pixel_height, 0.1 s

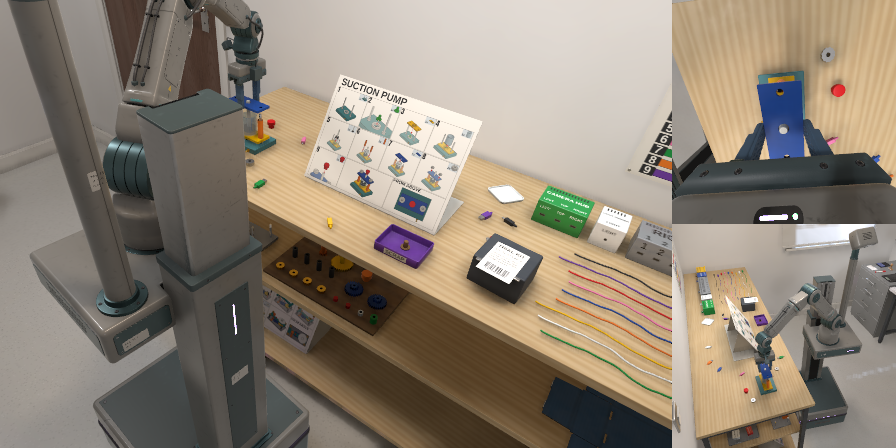R -221 610 1352, 0 100 -1, 59 1 81, 53. Base. Camera 751, 4 62 79, 100 -7 0

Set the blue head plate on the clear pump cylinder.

R247101139500500500490 B500500500
